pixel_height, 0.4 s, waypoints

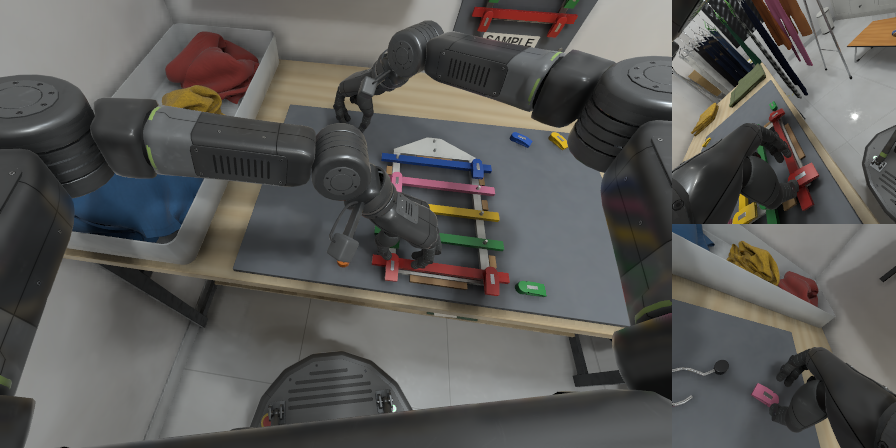R 43 462 550, 0 100 0, -76 0 65, 32, tips 15 24 125, 24 70 126, 6 71 126, -10 40 66, -21 39 59. L 115 459 215, 4 100 -1, -98 4 18, 32, tips 15 -23 124, 24 -70 126, 7 -70 125, -10 -40 66, -21 -39 59. Base. Head -5 54. Camera 522, 1 86 52, 100 -1 0

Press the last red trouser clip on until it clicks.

R352121060500500500501t500500500m500500500r500499499l499500499 L409257053501500505501t500501500i500500500m500500500r500500500l500500500 B500499500 E500500
